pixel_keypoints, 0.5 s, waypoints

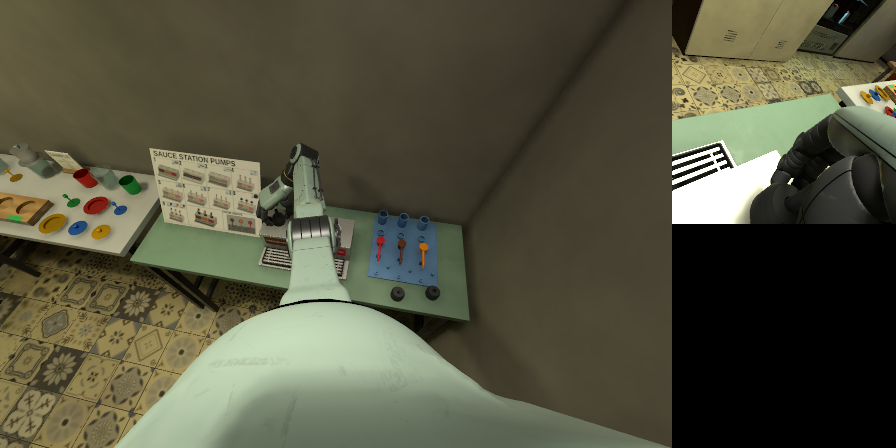R -205 -22 988, 0 55 83, -94 28 -19, 40, tips 19 27 148, 30 86 150, 8 86 149, -13 48 76. Base. Head -8 56. Camera 945, 0 -56 -83

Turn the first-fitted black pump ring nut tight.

R436458500448490493436489507t502514497i499491498m500492498r500501494 B500500500
